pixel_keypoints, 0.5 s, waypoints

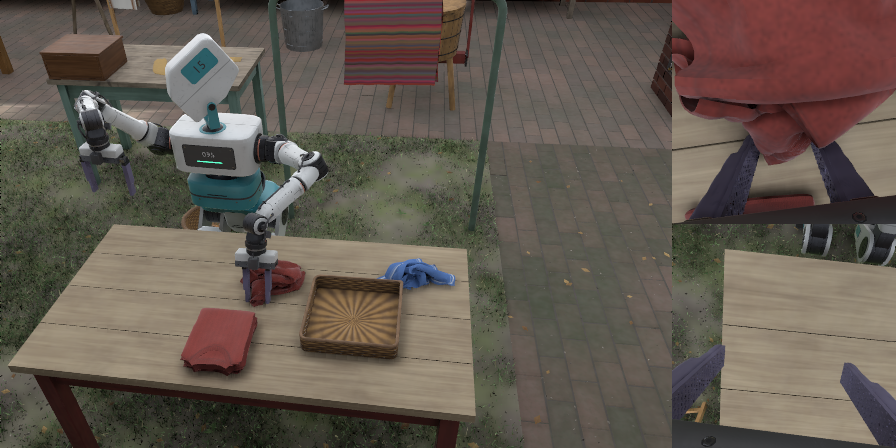R -753 -118 1929, 3 80 60, 98 9 -17, 128. L -255 243 1866, -2 94 34, 99 7 -13, 56. Base. Camera 2106, -3 -80 -60

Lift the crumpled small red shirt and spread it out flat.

R269401500 L420559500430610501413609500 B500500500
